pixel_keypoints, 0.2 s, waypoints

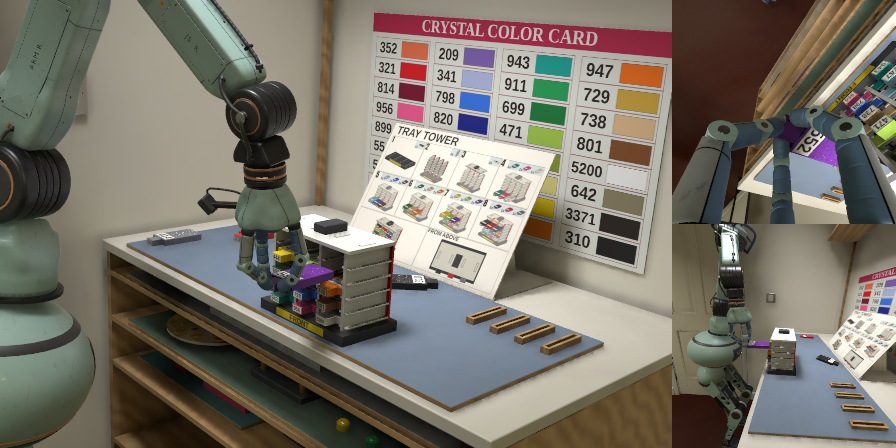R -93 84 1213, 3 94 34, 68 -27 68, 14, tips 0 -9 142, 18 5 145, -16 6 145. Base. Camera 527, 5 -96 -26

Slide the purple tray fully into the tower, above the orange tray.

R434470502433589506443583498t500509495i472493484m528492483
